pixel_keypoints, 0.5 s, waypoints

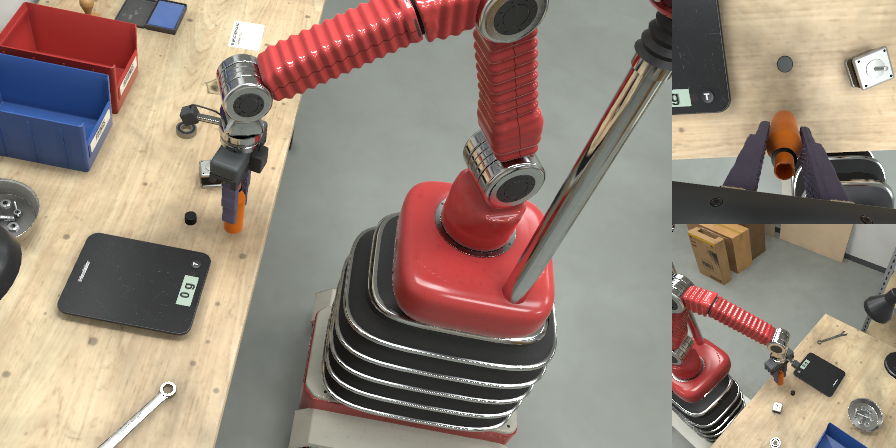R -180 -29 1263, -16 63 76, 32 -69 65, 35. Camera 1039, 15 -63 -76

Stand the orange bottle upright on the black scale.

R368399433361490439374460438
